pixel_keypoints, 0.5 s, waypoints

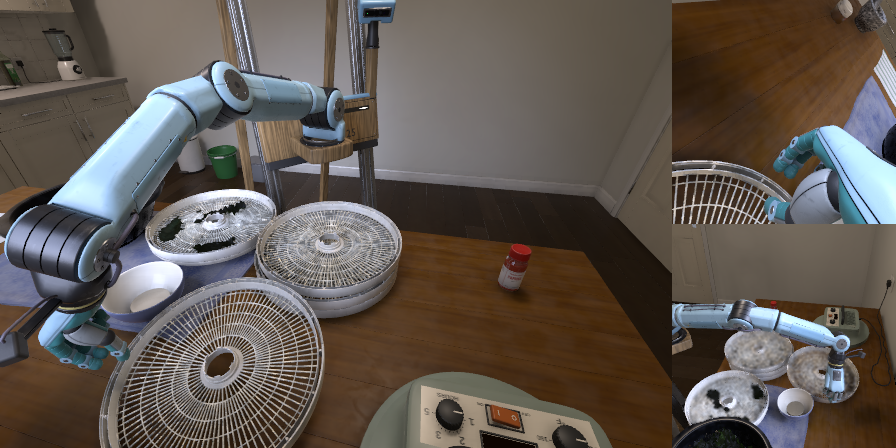R -355 205 482, 26 73 63, -96 20 17, 28, tips 15 27 124, 23 69 125, 6 70 125, -10 40 66, -21 39 59. Camera 500, -2 -84 -54

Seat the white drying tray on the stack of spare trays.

R208635505288693503260700504t500496501i500501500m500501500r500500501l500500501
